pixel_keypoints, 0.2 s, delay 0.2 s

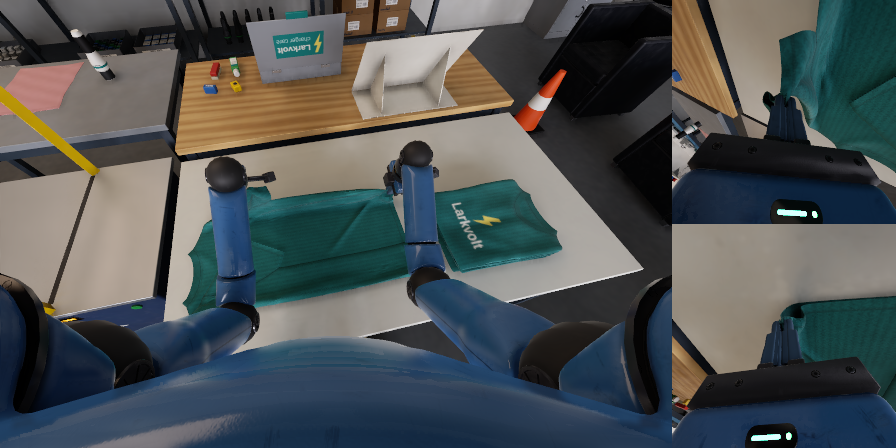R 184 -115 851, -7 24 97, 20 96 -22, 4. L -281 -99 751, -23 1 97, 1 100 -1, 3. Base. Head 0 60. Camera 746, 0 -50 -87

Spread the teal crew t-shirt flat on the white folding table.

R569436479555447483557461483 L400473448404480456402462450 B500500500
